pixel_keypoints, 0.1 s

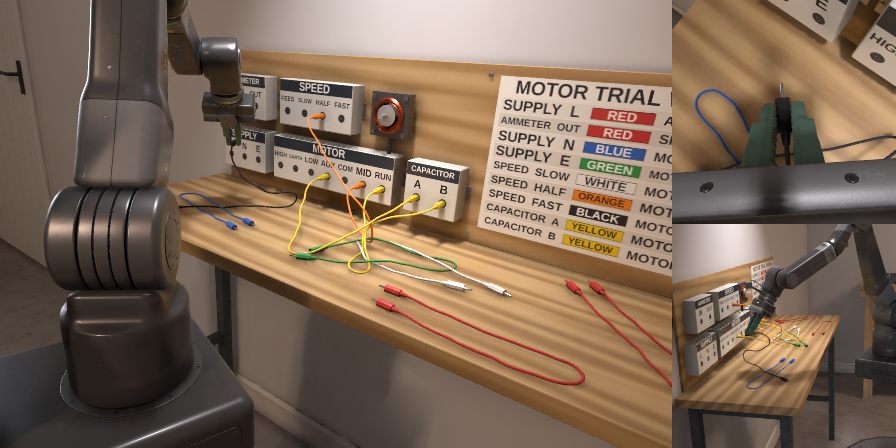R -243 -201 1126, -8 58 81, 100 2 8, 12. Base. Camera 1187, 5 -94 -34

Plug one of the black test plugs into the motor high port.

R397315505403374506411375503
